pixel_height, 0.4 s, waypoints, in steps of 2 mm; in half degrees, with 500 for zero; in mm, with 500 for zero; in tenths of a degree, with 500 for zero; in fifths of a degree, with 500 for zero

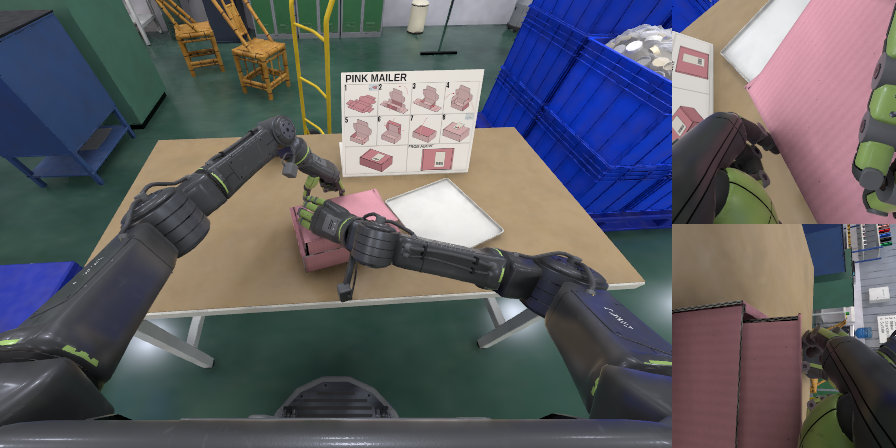R -4 505 381, 18 78 60, -92 -8 38, 96, tips 16 -33 110, 21 127 109, 4 127 112, -13 127 108, -30 122 87. L -32 531 498, -4 100 -7, -98 -6 -18, 57, tips 15 2 124, 14 -96 126, 7 -44 74, -10 -40 66, -22 -39 59. Base. Head 0 52. Camera 1394, 0 79 61, 100 0 0

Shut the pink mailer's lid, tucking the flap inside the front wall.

R336231441475504503500t494504502i506488507m500500500r500500500l500500500 L324199431500501500501t500500500i503500500m500500499r500500500l501499500 B500500500 E501500
